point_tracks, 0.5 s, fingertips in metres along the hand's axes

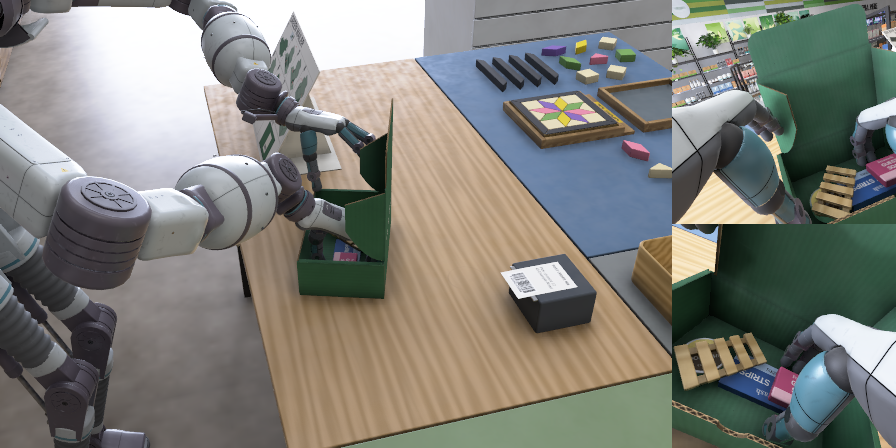R 19 75 1485, 8 74 67, 99 2 -14, 76, tips 21 9 153, 30 106 155, 6 106 155. L 16 -108 1560, 39 91 18, -88 30 37, 113, tips 21 9 153, 29 -124 155, 6 -125 155. Base. Camera 941, -4 -82 -58
0: (339.8, 215.8, 1.404)
1: (320.6, 259.4, 1.491)
2: (368.1, 260.7, 1.478)
3 thumb: (0.021, 0.009, 0.153)
4 index: (0.030, 0.106, 0.155)
5 middle: (0.006, 0.106, 0.155)
10: (320.4, 119.5, 1.539)
11: (315.2, 182.3, 1.584)
12: (370.5, 161.7, 1.536)
13 thumb: (0.021, 0.009, 0.153)
14 index: (0.029, -0.124, 0.155)
15 middle: (0.006, -0.125, 0.155)
base: (0.000, 0.000, 0.000)

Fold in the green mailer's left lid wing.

0: (341.3, 223.0, 1.411)
1: (319.6, 264.7, 1.498)
2: (367.0, 267.6, 1.487)
3 thumb: (0.022, 0.010, 0.153)
5 middle: (0.006, 0.108, 0.157)
10: (337.1, 138.6, 1.523)
11: (342.8, 201.5, 1.568)
12: (393.7, 172.9, 1.508)
13 thumb: (0.021, 0.008, 0.153)
14 index: (0.031, -0.123, 0.155)
15 middle: (0.006, -0.124, 0.155)
